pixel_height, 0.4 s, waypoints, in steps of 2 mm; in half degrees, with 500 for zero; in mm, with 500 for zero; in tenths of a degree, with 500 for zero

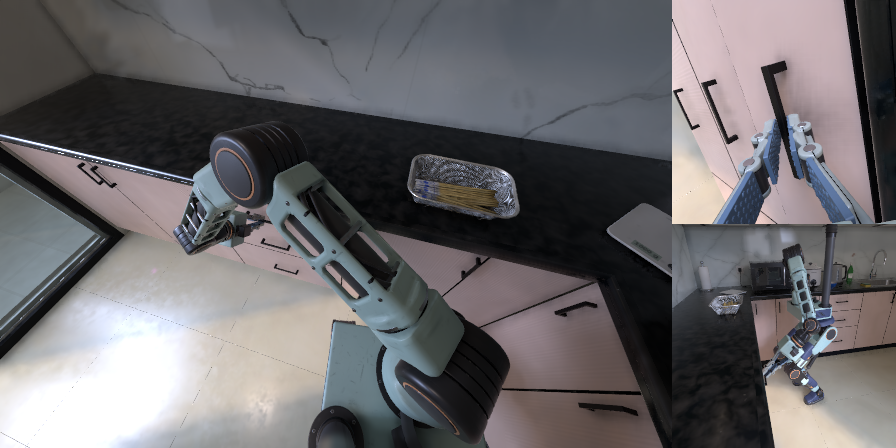R -273 641 472, 20 70 68, 20 -71 67, 11. Base. Camera 1349, 0 81 58, 100 0 0

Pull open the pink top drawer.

R242245355500502499489 B499500501
